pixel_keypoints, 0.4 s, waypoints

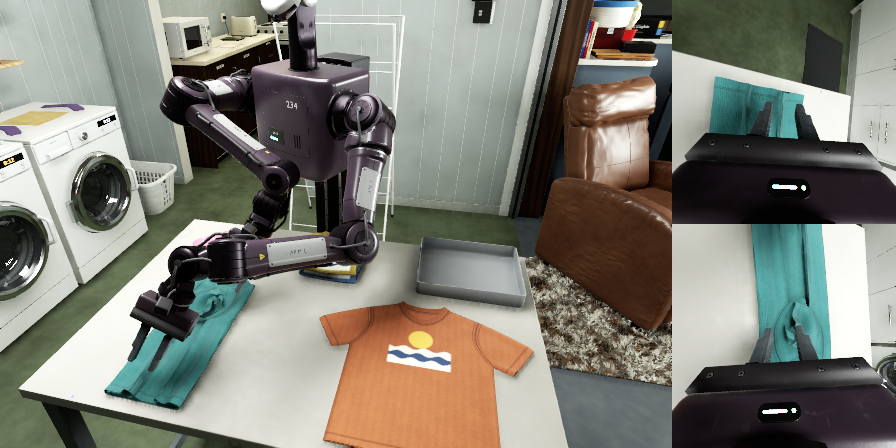R -249 140 1027, -46 89 6, -89 -45 -4, 32. L -370 260 834, -45 89 5, -89 -45 -4, 32. Base. Camera 1513, -1 -86 -51

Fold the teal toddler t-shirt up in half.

R417509491 L335607490
